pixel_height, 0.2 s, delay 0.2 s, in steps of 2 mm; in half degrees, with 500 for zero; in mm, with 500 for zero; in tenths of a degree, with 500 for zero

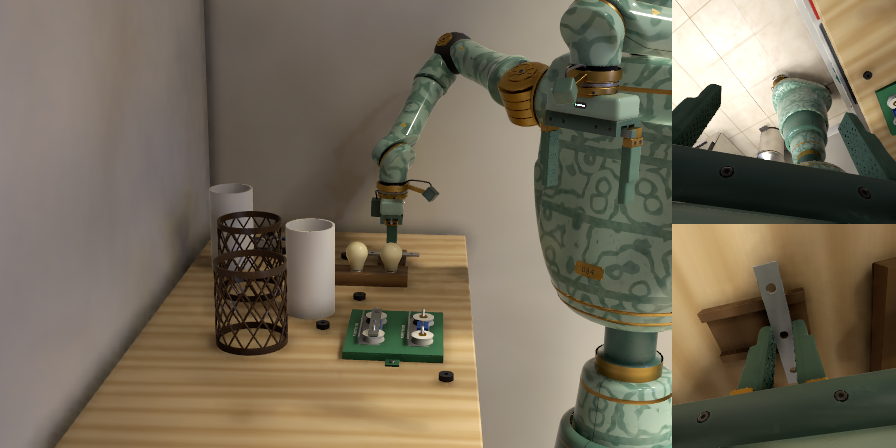R 120 659 2080, 0 100 0, -9 0 -100, 18. L 324 313 1268, 0 100 0, -64 0 77, 110. Base. Camera 1593, 0 28 96, 100 0 0

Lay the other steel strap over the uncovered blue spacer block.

R389216509500452499492 L586184640 B500500500
